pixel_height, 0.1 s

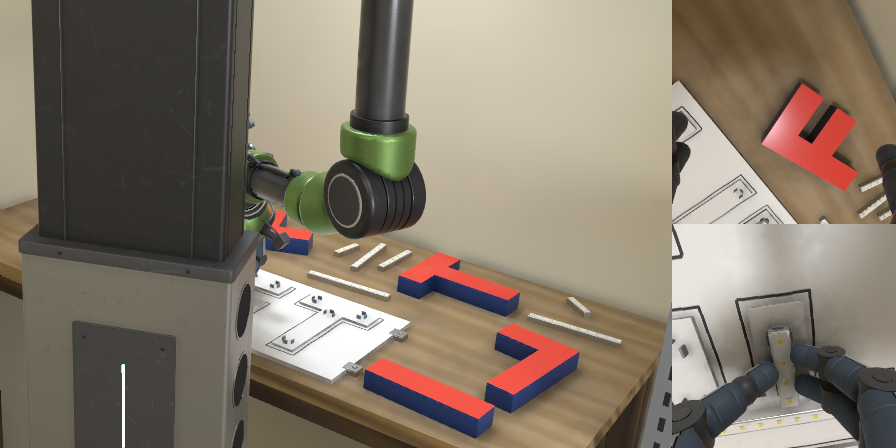R -105 762 1580, -11 99 1, -57 -6 -82, 8, tips 0 -12 145, 12 13 147, -12 14 146. L -192 590 1898, 7 99 15, 94 -12 32, 126, tips 0 75 145, 12 -74 147, -12 -74 147. Base. Camera 796, 3 38 93, 100 -7 0

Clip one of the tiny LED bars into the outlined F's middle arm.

R237287030494500491492t500515493i500485494m500487495 L209126206 B500500500
